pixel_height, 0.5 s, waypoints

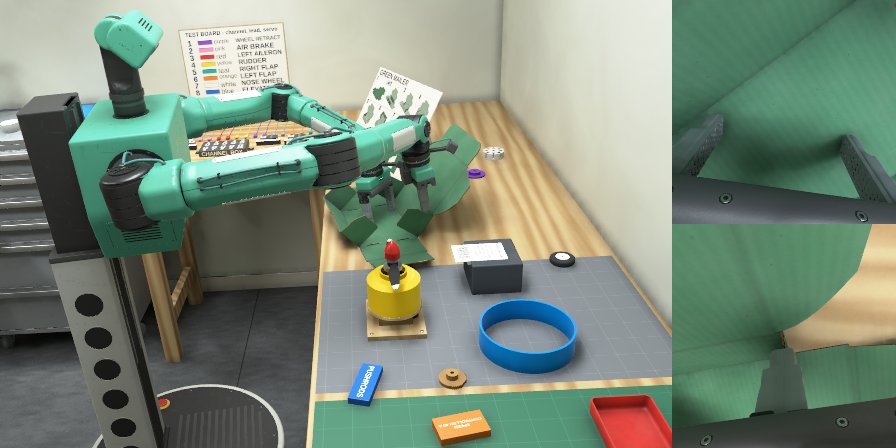R 174 720 1534, 14 99 2, 20 -1 -98, 0. L 65 793 1650, 15 98 -10, -55 0 -84, 105. Base. Camera 809, -3 44 90, 100 7 0

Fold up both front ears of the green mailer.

R404211082505500478500 L380217006501500500501 B500500500
